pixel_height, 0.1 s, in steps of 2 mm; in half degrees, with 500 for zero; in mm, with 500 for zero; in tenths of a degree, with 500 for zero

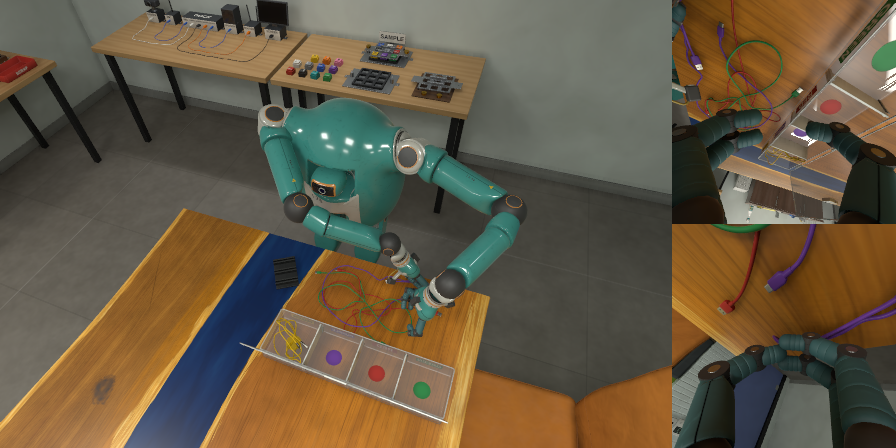R 243 1225 792, 52 85 -11, -45 38 81, 0, tips 0 -6 130, 12 3 132, -12 1 130. L 159 1102 605, -35 93 13, 3 15 -99, 43, tips 0 31 130, 12 -29 131, -12 -29 131. Base. Camera 2017, -3 75 66, 100 4 0

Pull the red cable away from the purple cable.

R420286393501500504500t500505496i500495496m500498498 L406317458500500500499t500500500i500500500m500501500 B500500500
